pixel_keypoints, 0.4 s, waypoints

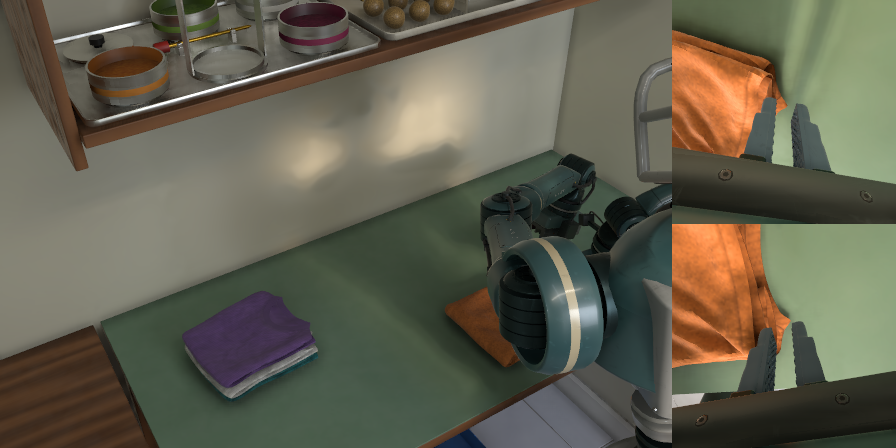R 493 145 1492, -17 75 64, 85 -21 48, 16. L 435 79 1585, -22 88 42, 83 -6 55, 16. Base. Camera 1075, -4 -80 -59

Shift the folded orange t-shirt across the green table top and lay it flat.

R761514466734584473750573473 L714449467707523474693529473 B500500500
